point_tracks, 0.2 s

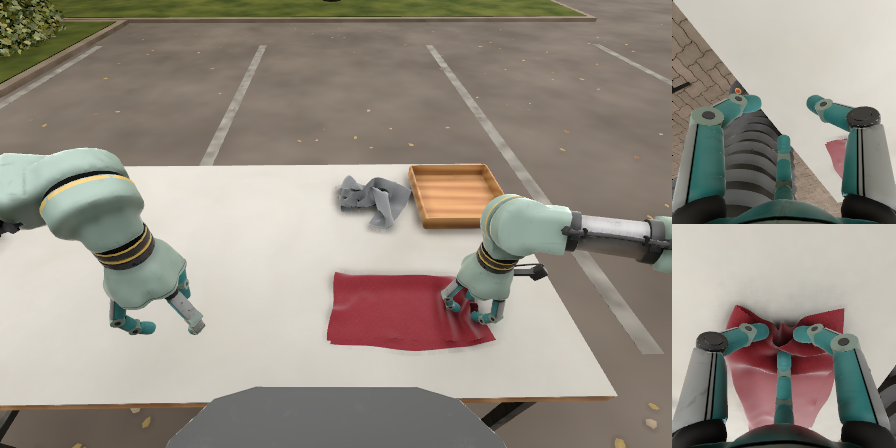R 264 165 631, 0 70 72, -50 62 -60, 31, tips 0 -28 145, 18 10 145, -19 11 145. L -246 138 483, 0 71 71, -1 -71 71, 60, tips 0 38 147, 33 -19 146, -33 -19 147. Base. Head 0 45. Camera 1397, 0 -71 -71
0: (487.3, 269.9, 0.545)
1: (469.7, 295.5, 0.647)
2: (463.4, 315.5, 0.616)
3: (0.000, -0.028, 0.145)
4: (0.018, 0.010, 0.145)
5: (-0.019, 0.011, 0.145)
10: (139.4, 265.4, 0.398)
11: (182.7, 290.9, 0.511)
12: (164.3, 338.5, 0.454)
13: (0.000, 0.038, 0.147)
14: (0.033, -0.019, 0.146)
15: (-0.033, -0.019, 0.147)
base: (0.000, 0.000, 0.000)
head: (0.002, 0.784)

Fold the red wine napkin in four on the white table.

0: (484.6, 271.5, 0.550)
1: (468.2, 295.3, 0.654)
2: (460.7, 319.1, 0.616)
3: (0.000, -0.041, 0.147)
4: (0.020, 0.012, 0.147)
5: (-0.020, 0.011, 0.146)
10: (139.8, 265.0, 0.398)
11: (182.9, 290.7, 0.511)
12: (164.5, 338.1, 0.455)
14: (0.032, -0.018, 0.146)
head: (0.003, 0.784)
